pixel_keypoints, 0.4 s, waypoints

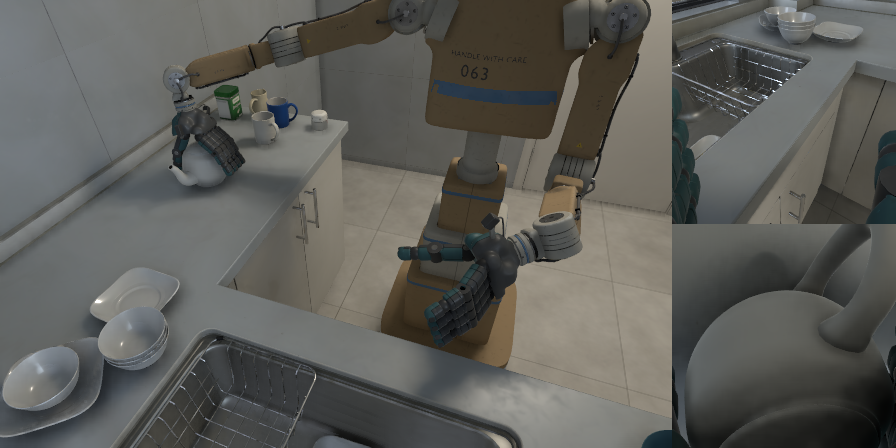R -407 -182 1326, 16 86 49, 96 -3 -27, 156, tips 0 -107 174, 43 99 180, 14 99 180, -14 99 180, -43 99 180. L 171 120 819, -92 37 8, -18 -63 76, 156, tips 0 97 180, 43 -93 183, 14 -93 183, -14 -93 183, -43 -93 183. Camera 738, -4 -77 -63

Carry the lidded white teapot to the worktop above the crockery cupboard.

R352336476341397477388390478t500503502i500499500m500500500r500501500l500499500 L645557500572545497603643503t500499500i500501500m500501500r500501500l500501500
